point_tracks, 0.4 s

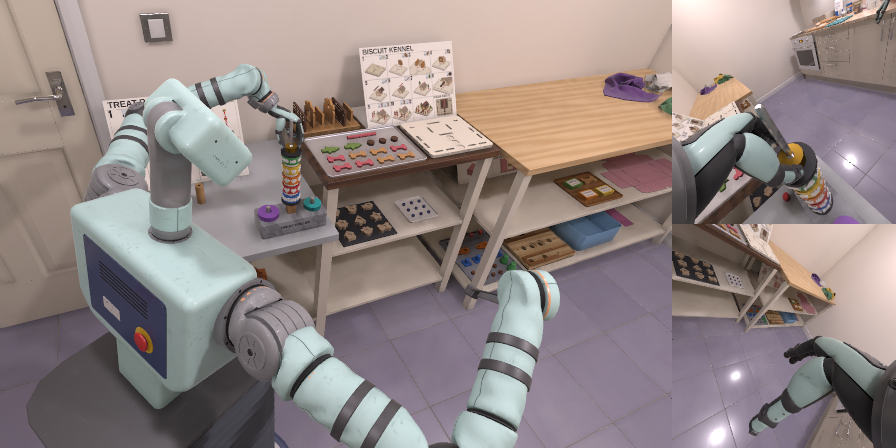R 327 189 852, -8 75 65, 62 -47 62, 81, tips 13 -10 103, 18 89 104, 3 90 105. L -126 -220 1236, 3 94 35, -98 10 -20, 15, tips 14 -19 105, 12 -59 105, 5 -36 56. Base. Camera 942, 8 -75 -65
0: (527.3, 279.5, 0.773)
1: (494.3, 337.7, 0.820)
2: (514.4, 305.7, 0.883)
3: (0.013, -0.010, 0.103)
4: (0.018, 0.089, 0.104)
5: (0.003, 0.090, 0.105)
10: (287.3, 100.1, 1.194)
11: (283.8, 144.8, 1.232)
12: (296.4, 144.0, 1.239)
13: (0.014, -0.019, 0.105)
14: (0.012, -0.059, 0.105)
15: (0.005, -0.036, 0.056)
base: (0.000, 0.000, 0.000)

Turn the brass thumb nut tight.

0: (527.6, 279.9, 0.773)
1: (494.6, 338.1, 0.820)
2: (514.7, 306.1, 0.883)
10: (296.5, 100.7, 1.195)
11: (287.3, 143.7, 1.238)
12: (294.1, 145.2, 1.233)
13: (0.012, -0.028, 0.103)
14: (0.014, -0.049, 0.104)
15: (0.005, -0.037, 0.053)
